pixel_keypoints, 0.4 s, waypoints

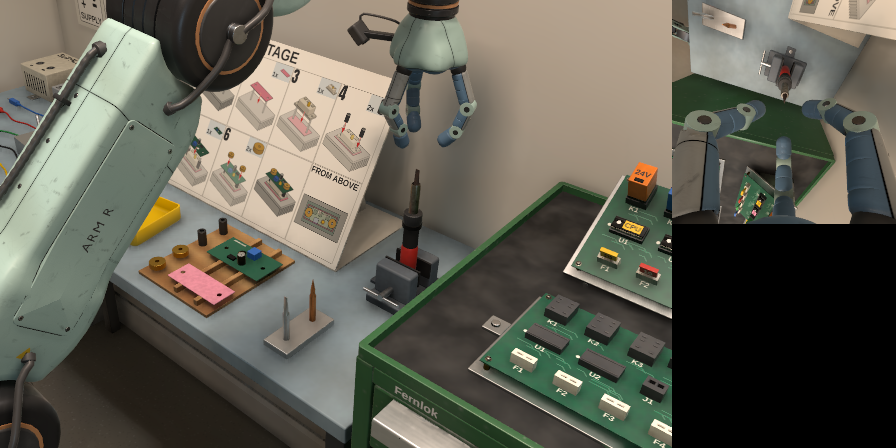R 108 -119 898, -3 85 53, 78 -31 54, 45, tips 0 -30 146, 26 15 147, -27 15 146. Base. Camera 641, 3 -84 -54

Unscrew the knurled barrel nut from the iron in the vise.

R583364577559493574591473569t500500501i500500500m500500500 B500500500
